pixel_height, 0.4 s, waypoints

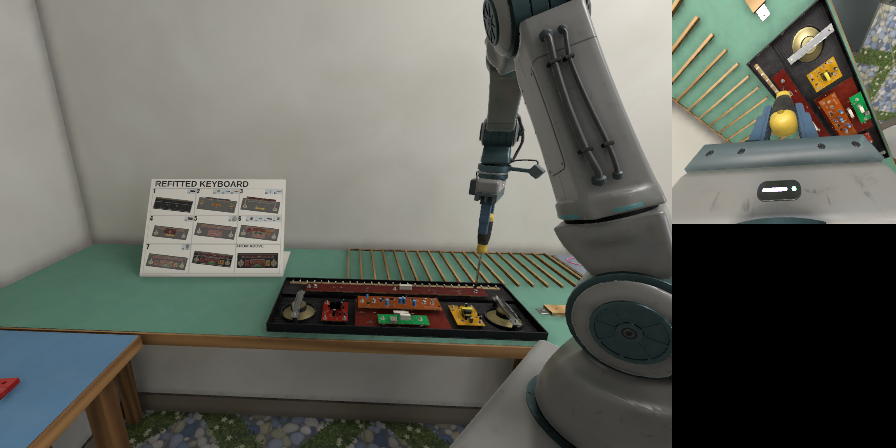R 365 246 753, 0 100 0, -56 -1 -83, 32. Base. Camera 445, 0 30 95, 100 -1 0

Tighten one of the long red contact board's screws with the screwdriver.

R484226199501388500490 B500500500
